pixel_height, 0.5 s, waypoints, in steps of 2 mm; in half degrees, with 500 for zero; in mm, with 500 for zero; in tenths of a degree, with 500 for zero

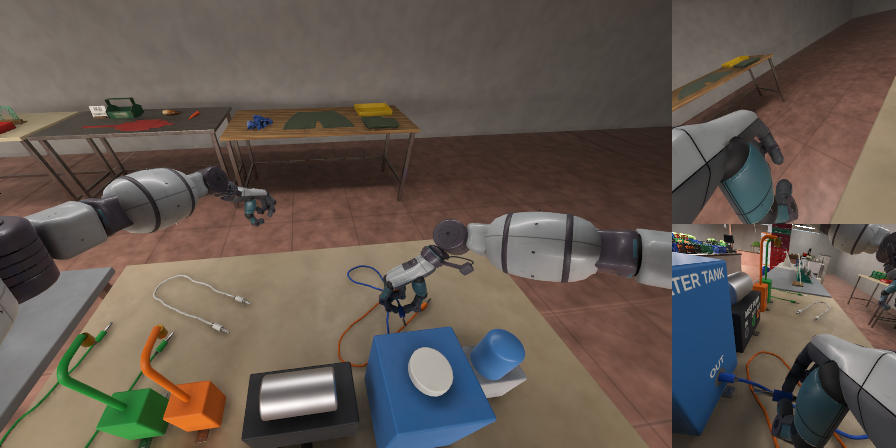R 178 629 353, -4 92 -39, -100 -1 7, 2, tips 25 41 133, 27 71 135, 9 56 78. L -267 591 711, 22 97 -11, -44 0 -90, 13, tips 24 -34 133, 26 -82 135, 9 -54 92. Base. Camera 1548, 0 65 76, 100 0 0

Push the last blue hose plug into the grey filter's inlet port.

R436329440499492499498t501505499i501495498m500500500 L265219479500500500501t500500500i499500500m500500500 B500500500
